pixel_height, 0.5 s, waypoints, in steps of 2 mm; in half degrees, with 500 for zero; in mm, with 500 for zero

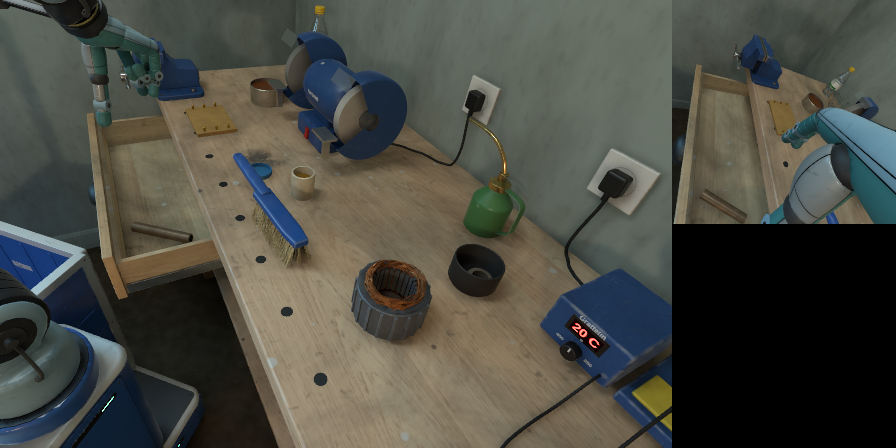R -347 325 684, 0 100 0, 17 0 99, 114, tips 18 -12 147, 28 122 149, 8 124 149, -12 48 79, -26 47 71. Camera 1378, 6 64 76, 100 -9 0

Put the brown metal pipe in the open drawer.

R126100528500500500500t500499500i500502500m500501500r500500500l500500500
